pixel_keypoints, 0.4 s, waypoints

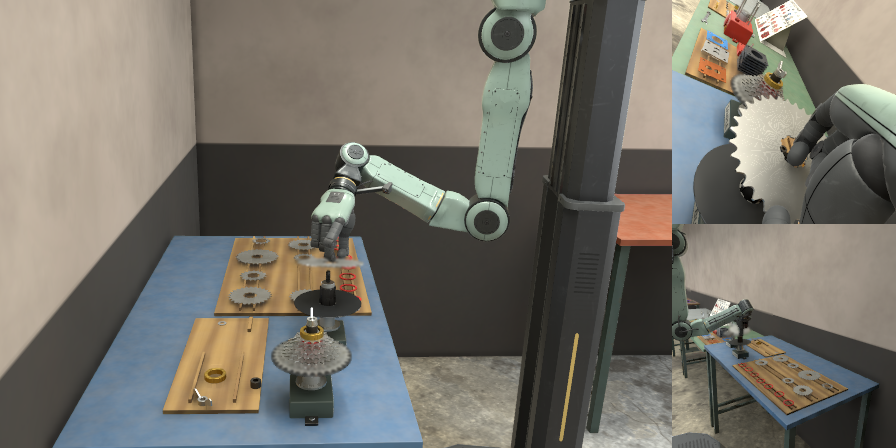R -2 83 1407, -8 100 6, -32 3 -95, 26, tips 22 25 129, 22 88 131, 8 52 83, -14 50 74. Base. Camera 678, 2 -95 -30

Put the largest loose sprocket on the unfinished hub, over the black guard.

R505478499500556496495559506t500504499i501495498m500500500r500500500
